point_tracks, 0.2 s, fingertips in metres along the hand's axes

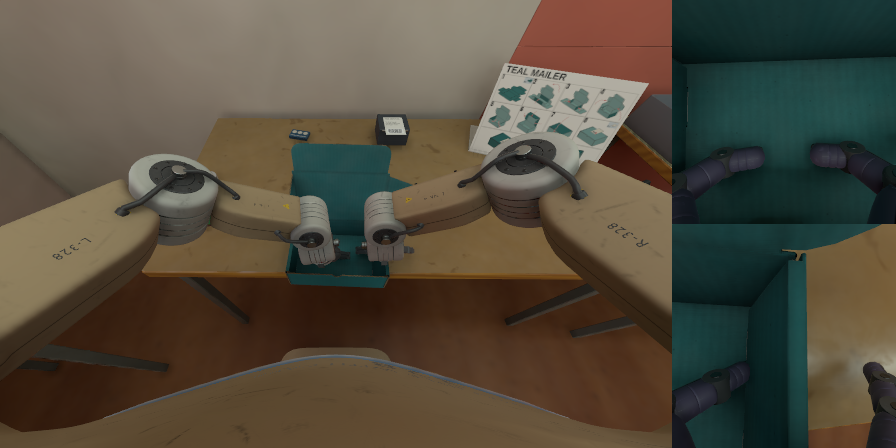R 136 79 697, 18 17 97, 98 -3 -17, 97, tips 0 -35 134, 0 79 144. L -31 95 707, 3 22 98, 100 3 -4, 34, tips 0 28 126, 0 -22 125. Base. Head 0 55. Camera 633, 0 -57 -82
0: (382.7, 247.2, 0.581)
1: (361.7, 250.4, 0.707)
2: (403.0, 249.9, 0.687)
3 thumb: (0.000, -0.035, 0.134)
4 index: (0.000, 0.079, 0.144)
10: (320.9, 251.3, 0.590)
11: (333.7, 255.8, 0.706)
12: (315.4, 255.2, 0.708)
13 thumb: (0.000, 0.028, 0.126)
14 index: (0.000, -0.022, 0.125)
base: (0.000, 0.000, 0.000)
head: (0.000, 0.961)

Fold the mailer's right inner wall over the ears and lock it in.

0: (388.4, 245.8, 0.579)
1: (369.2, 249.2, 0.704)
2: (405.7, 248.9, 0.685)
3 thumb: (0.000, -0.023, 0.130)
10: (319.9, 254.2, 0.598)
11: (333.5, 258.5, 0.715)
12: (312.5, 257.7, 0.716)
13 thumb: (0.000, 0.030, 0.130)
14 index: (0.000, -0.029, 0.130)
